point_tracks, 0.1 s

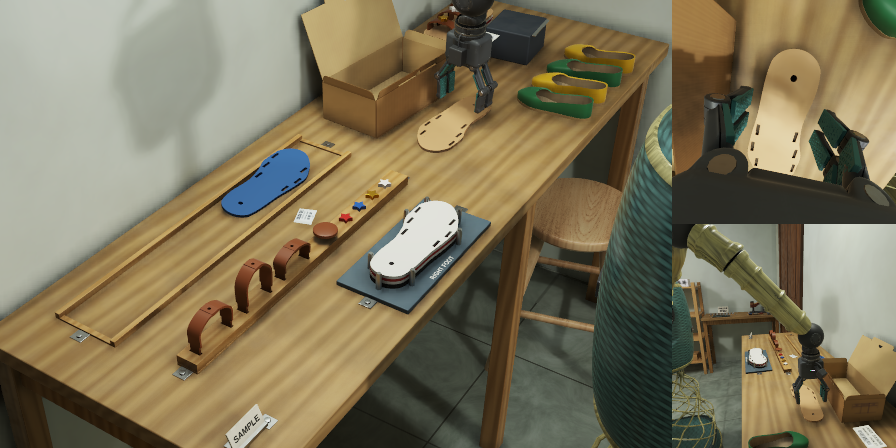R 271 -268 2158, 0 80 60, 76 39 -52, 84. Base. Camera 1080, 0 -82 -58
0: (467.8, 44.2, 2.086)
1: (443.3, 87.7, 2.185)
2: (484.1, 103.7, 2.131)
base: (0.000, 0.000, 0.000)

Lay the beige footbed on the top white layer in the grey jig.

0: (467.4, 46.0, 2.088)
1: (443.0, 89.3, 2.187)
2: (483.7, 105.4, 2.133)
